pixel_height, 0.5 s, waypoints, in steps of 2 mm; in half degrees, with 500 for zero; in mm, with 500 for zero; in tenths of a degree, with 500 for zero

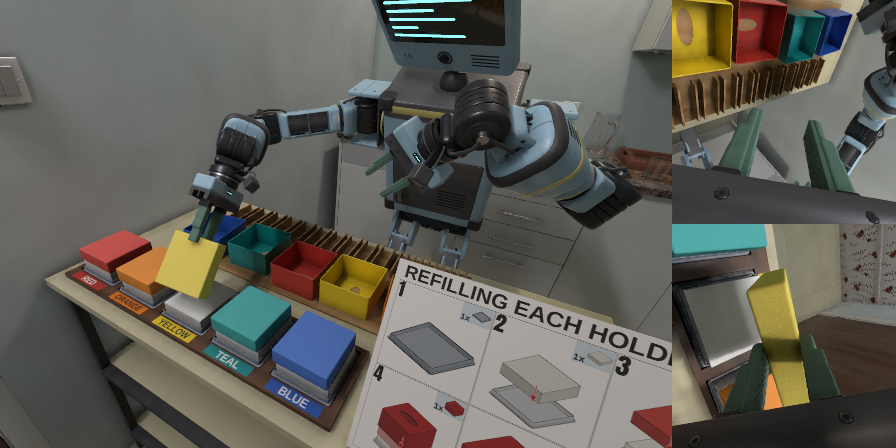R -260 361 561, -27 76 -59, -28 -65 -70, 28. L 93 213 556, -52 68 52, -62 -72 32, 38. Base. Camera 1339, 3 49 87, 100 -5 0

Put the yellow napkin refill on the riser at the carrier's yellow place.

R201245479494510499497 L379179563500500500500 B500500500
